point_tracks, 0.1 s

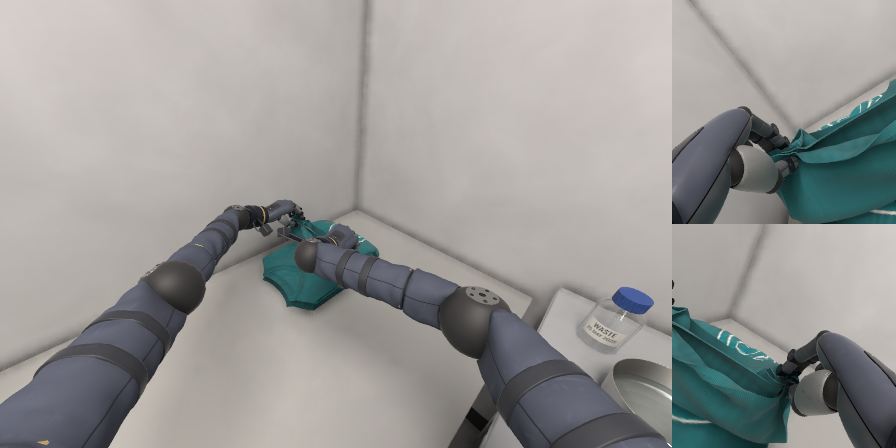R 10 68 733, 9 46 89, 54 -77 34, 0, tips 6 53 118, 22 51 123, 5 66 128, -13 55 122, -27 55 109. L -129 -3 847, 41 47 78, -56 81 -20, 0, tips 21 -45 122, 21 -61 126, 4 -56 124, -13 -51 121, -27 -54 109. Base. Head 8 32. Camera 1412, 0 -85 -53
0: (334.6, 228.4, 0.627)
1: (336.5, 248.7, 0.729)
2: (340.1, 243.3, 0.736)
3: (0.006, 0.053, 0.118)
4: (0.022, 0.051, 0.123)
5: (0.005, 0.066, 0.128)
6: (-0.013, 0.055, 0.122)
7: (-0.027, 0.055, 0.109)
10: (276.8, 203.5, 0.754)
11: (295.9, 224.6, 0.845)
12: (299.3, 219.9, 0.849)
13: (0.021, -0.045, 0.122)
14: (0.021, -0.061, 0.126)
15: (0.004, -0.056, 0.124)
16: (-0.013, -0.051, 0.121)
17: (-0.027, -0.054, 0.109)
base: (0.000, 0.000, 0.000)
head: (0.140, 0.559)

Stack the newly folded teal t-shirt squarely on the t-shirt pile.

0: (332.9, 231.2, 0.627)
1: (334.7, 251.6, 0.729)
2: (338.5, 246.1, 0.736)
3: (0.020, 0.079, 0.102)
4: (0.019, 0.036, 0.115)
5: (0.005, 0.046, 0.119)
6: (-0.013, 0.053, 0.121)
7: (-0.028, 0.055, 0.109)
10: (275.4, 205.2, 0.755)
11: (294.6, 227.0, 0.844)
12: (298.2, 222.2, 0.848)
13: (0.021, -0.080, 0.100)
14: (0.019, -0.034, 0.114)
15: (0.005, -0.046, 0.119)
base: (0.000, 0.000, 0.001)
